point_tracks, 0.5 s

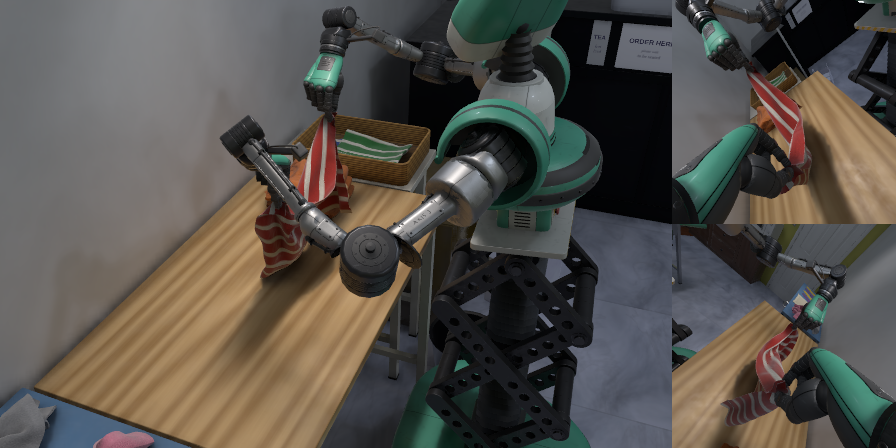R -12 -250 1562, 2 84 55, -37 51 -77, 0, tips 16 40 122, 17 55 123, 7 45 63, -10 43 56, -22 42 51. L -117 -47 1387, 2 83 55, -30 53 -79, 0, tips 16 -41 123, 17 -55 124, 6 -45 63, -10 -43 56, -22 -42 51. Base. Camera 978, -3 -84 -55
0: (328.1, 65.0, 1.496)
1: (331.3, 113.3, 1.569)
2: (328.0, 116.7, 1.554)
3: (0.016, 0.040, 0.122)
4: (0.017, 0.055, 0.123)
5: (0.007, 0.045, 0.063)
6: (-0.010, 0.043, 0.056)
7: (-0.022, 0.042, 0.051)
10: (274.1, 148.2, 1.321)
11: (276.5, 202.8, 1.379)
12: (280.1, 197.9, 1.395)
13: (0.016, -0.041, 0.123)
14: (0.017, -0.055, 0.124)
15: (0.006, -0.045, 0.063)
16: (-0.010, -0.043, 0.056)
17: (-0.022, -0.042, 0.051)
base: (0.000, 0.000, 0.000)

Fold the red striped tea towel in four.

0: (335.4, 59.6, 1.519)
1: (337.9, 107.5, 1.592)
2: (335.3, 110.8, 1.576)
3: (0.020, 0.069, 0.108)
4: (0.022, 0.027, 0.108)
6: (-0.010, 0.043, 0.055)
7: (-0.021, 0.042, 0.051)
10: (270.3, 129.9, 1.261)
11: (273.1, 187.9, 1.319)
12: (276.7, 182.9, 1.335)
13: (0.020, -0.071, 0.107)
14: (0.022, -0.025, 0.107)
16: (-0.011, -0.042, 0.056)
17: (-0.021, -0.041, 0.051)
